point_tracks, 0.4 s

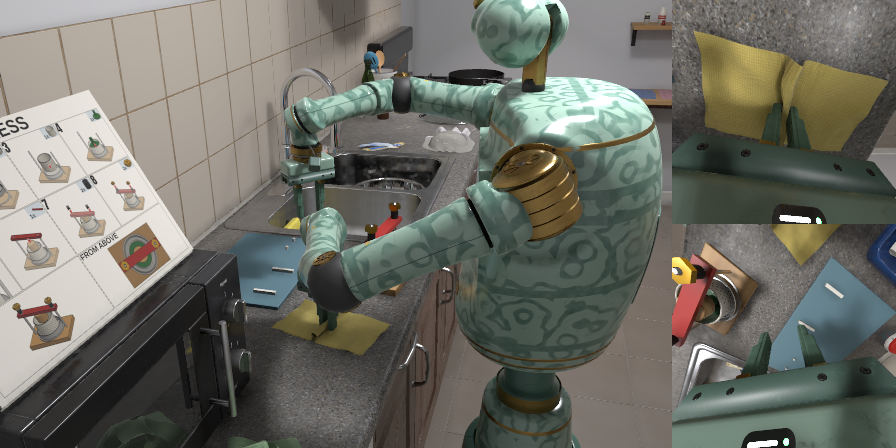R -58 -32 1464, 4 92 39, -89 21 -40, 38. L -16 204 1343, 4 92 39, 86 17 -48, 10. Base. Camera 726, -4 -92 -39
0: (306.0, 157.7, 1.417)
1: (320.7, 206.3, 1.475)
2: (297.4, 211.4, 1.452)
10: (324.5, 269.9, 1.297)
11: (333.4, 323.4, 1.336)
12: (320.8, 319.8, 1.351)
base: (0.000, 0.000, 0.000)

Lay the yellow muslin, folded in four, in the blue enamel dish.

0: (305.8, 157.8, 1.418)
1: (320.5, 206.3, 1.476)
2: (297.2, 211.5, 1.452)
10: (324.6, 265.8, 1.293)
11: (332.3, 319.3, 1.334)
12: (322.0, 316.4, 1.346)
